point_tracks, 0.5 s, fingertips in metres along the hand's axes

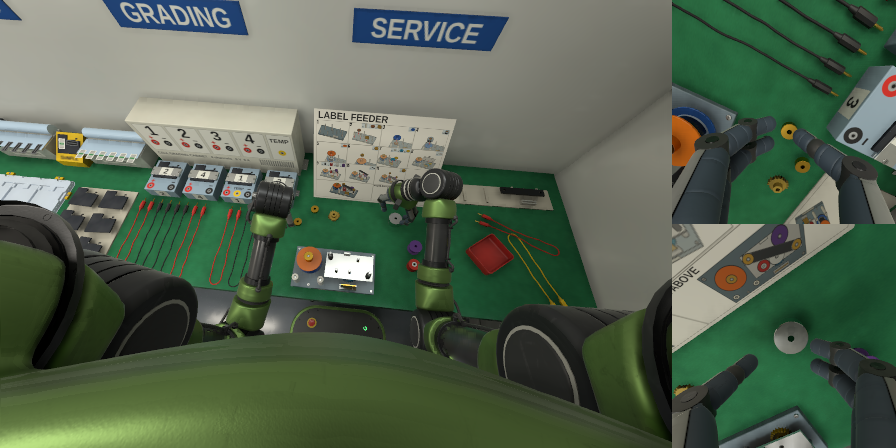R 192 -34 808, 0 42 91, 84 49 -23, 54, tips 0 -36 145, 12 35 146, -12 35 147. L -158 -21 782, 0 42 91, -28 -87 41, 18, tips 0 18 145, 12 -17 147, -12 -17 147. Base. Camera 785, 0 -42 -91
0: (402.5, 193.5, 0.699)
1: (383.4, 207.4, 0.816)
2: (403.5, 218.2, 0.799)
3 thumb: (0.000, -0.036, 0.145)
4 index: (0.012, 0.035, 0.146)
5 middle: (-0.012, 0.035, 0.147)
10: (277.3, 196.7, 0.673)
11: (284.2, 211.3, 0.790)
12: (286.5, 221.5, 0.774)
13 thumb: (0.000, 0.018, 0.145)
14 index: (0.012, -0.017, 0.147)
15 middle: (-0.012, -0.017, 0.147)
base: (0.000, 0.000, 0.000)

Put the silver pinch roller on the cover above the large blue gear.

0: (402.1, 193.5, 0.698)
1: (383.0, 207.4, 0.815)
2: (403.2, 218.2, 0.799)
3 thumb: (0.000, -0.035, 0.145)
4 index: (0.012, 0.036, 0.146)
10: (276.9, 196.9, 0.673)
11: (283.9, 211.5, 0.789)
12: (286.1, 221.6, 0.774)
15 middle: (-0.012, -0.016, 0.147)
base: (0.004, -0.008, 0.000)
